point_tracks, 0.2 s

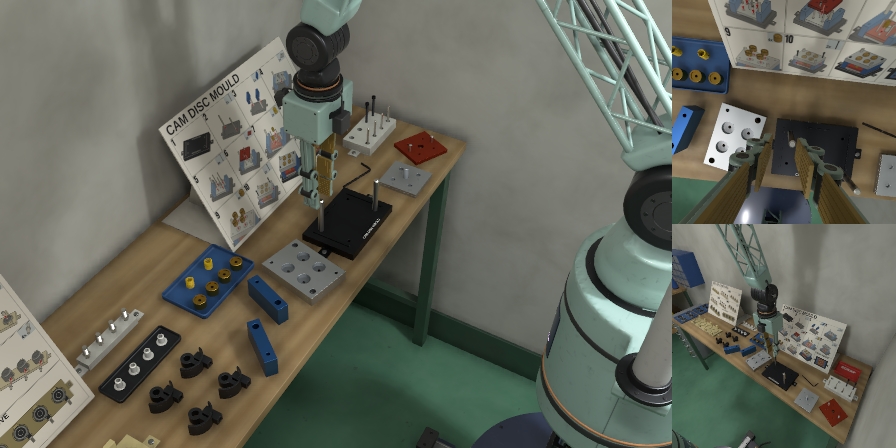R -36 -68 1521, -2 73 68, 52 -58 63, 36. Camera 1122, 1 -73 -68
0: (317.2, 141.5, 1.439)
1: (309.5, 197.2, 1.503)
2: (324.6, 181.8, 1.539)

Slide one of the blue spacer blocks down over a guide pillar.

0: (304.3, 154.1, 1.400)
1: (295.3, 211.0, 1.464)
2: (314.6, 194.3, 1.501)
